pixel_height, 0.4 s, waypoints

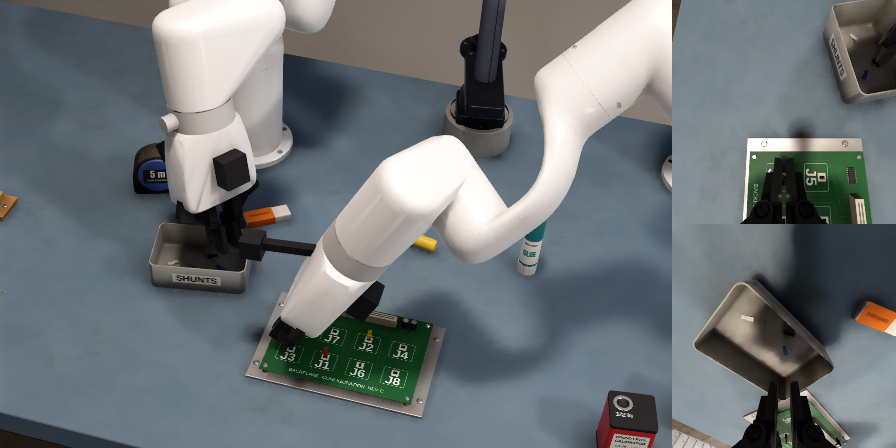R -98 917 1023, 15 97 -17, 76 0 65, 12. L -11 944 891, -43 89 11, 26 1 97, 3. Camera 996, 3 66 75, 100 -4 0

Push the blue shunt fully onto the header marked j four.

R224256033 L289324053500500499508
